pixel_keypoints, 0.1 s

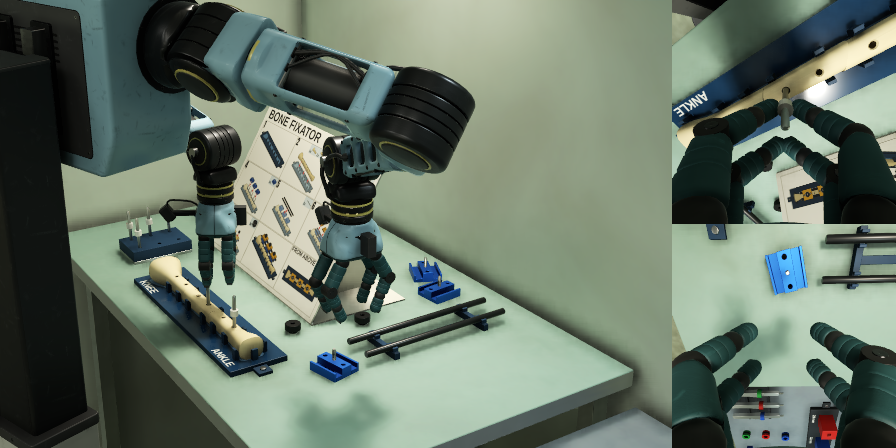R 23 115 1471, 0 93 37, 85 -20 48, 43, tips 19 -29 131, 19 30 132, -19 29 131, -19 -29 131. L -195 87 1688, 0 95 32, -3 -32 95, 7, tips 18 13 131, 19 -11 131, -19 -6 129, -19 5 129. Base. Camera 795, 0 -93 -37

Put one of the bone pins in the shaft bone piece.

R515502500496624500532609500i500500500m500500500r500500500 L380475500383575498382581502t500487495i500519490m500513493r500487493 B500500500
